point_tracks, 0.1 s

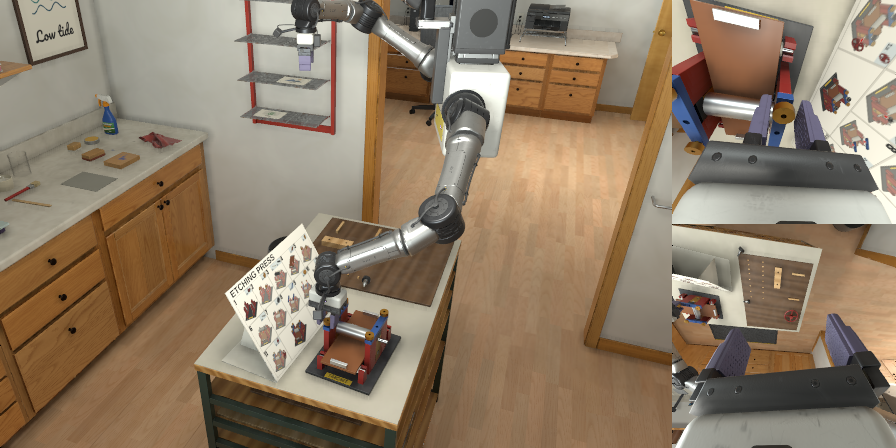R -100 -547 1921, -1 86 50, 5 -50 86, 94. L -23 270 1599, -1 87 50, -91 -22 36, 31. Base. Camera 1195, 1 -86 -50
0: (305.0, 25.2, 1.861)
1: (303.9, 66.3, 1.872)
2: (307.2, 57.7, 1.970)
10: (327.1, 284.1, 1.540)
11: (318.7, 316.2, 1.608)
12: (335.0, 321.2, 1.590)
base: (0.000, 0.000, 0.000)

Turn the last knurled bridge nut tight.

0: (305.0, 25.2, 1.861)
1: (303.9, 66.4, 1.872)
2: (307.2, 57.8, 1.971)
10: (327.3, 283.9, 1.540)
11: (317.9, 318.7, 1.598)
12: (335.9, 318.5, 1.600)
